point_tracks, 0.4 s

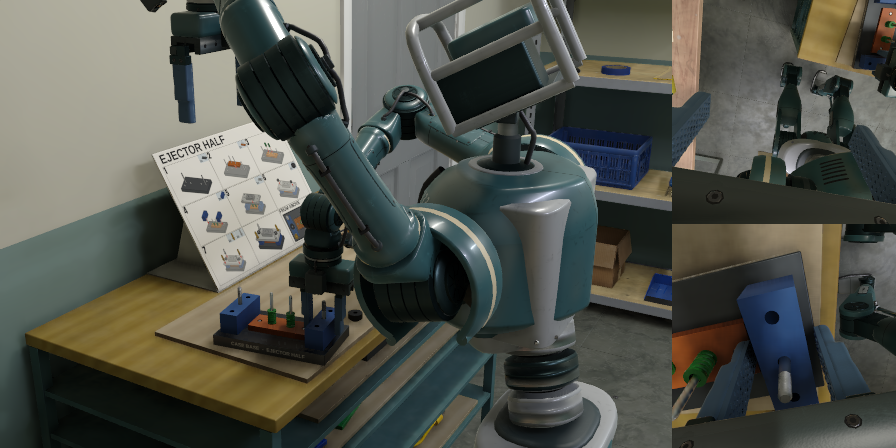R -22 177 1456, 0 94 34, 93 12 -34, 47. L -156 -156 1081, 0 94 34, 51 -29 81, 110. Base. Camera 713, 0 -94 -34
0: (322.2, 260.3, 1.415)
1: (305.2, 320.3, 1.467)
2: (340.5, 326.4, 1.444)
10: (211.2, 9.7, 1.041)
11: (245.6, 95.6, 1.134)
12: (183.5, 113.0, 1.028)
base: (0.000, 0.000, 0.000)

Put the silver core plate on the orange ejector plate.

0: (322.8, 249.0, 1.412)
1: (305.7, 309.6, 1.464)
2: (341.0, 315.5, 1.441)
10: (211.2, 9.7, 1.041)
11: (245.6, 95.6, 1.134)
12: (183.6, 113.0, 1.029)
